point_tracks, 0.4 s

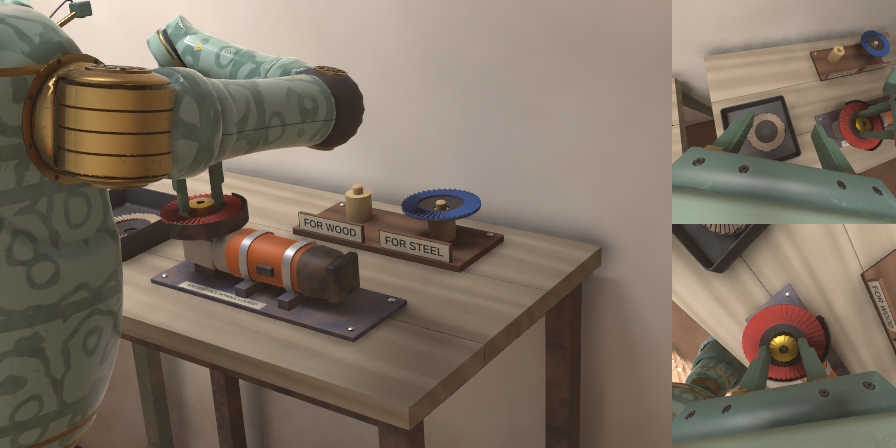R -189 -37 1521, 8 92 38, 88 -24 41, 39. L -335 -166 1633, 61 59 53, 43 31 -85, 80. Base. Camera 645, -7 -92 -38
0: (188.3, 113.9, 1.475)
1: (179.3, 201.8, 1.508)
2: (219.0, 191.8, 1.533)
10: (50.5, 57.4, 1.569)
11: (119.4, 119.2, 1.590)
12: (102.0, 104.3, 1.675)
base: (0.000, 0.000, 0.000)

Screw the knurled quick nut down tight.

0: (188.6, 114.4, 1.475)
1: (175.8, 202.8, 1.507)
2: (222.4, 191.9, 1.533)
10: (50.2, 57.4, 1.569)
11: (119.1, 119.2, 1.590)
12: (101.6, 104.3, 1.675)
